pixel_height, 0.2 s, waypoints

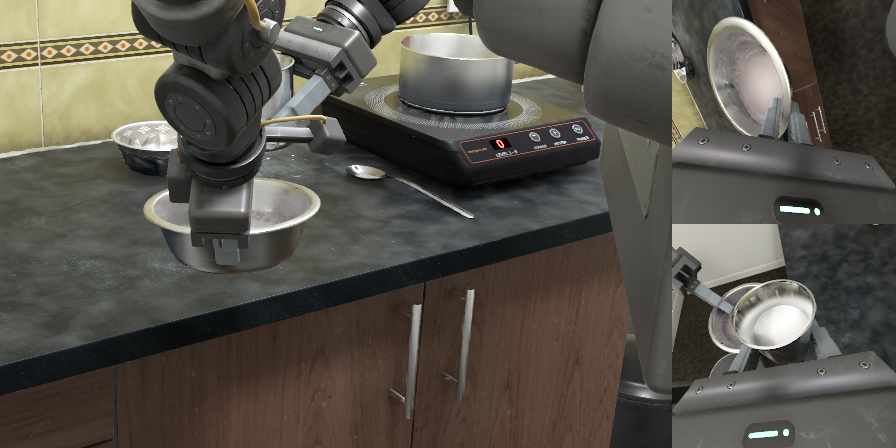R -61 315 1111, -62 62 -48, -59 2 81, 61. L -78 380 928, 0 83 55, 1 55 -83, 12. Camera 531, 2 36 93, 100 -5 0

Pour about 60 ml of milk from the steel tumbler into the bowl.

R289114230501493497490 L227241151501500500488
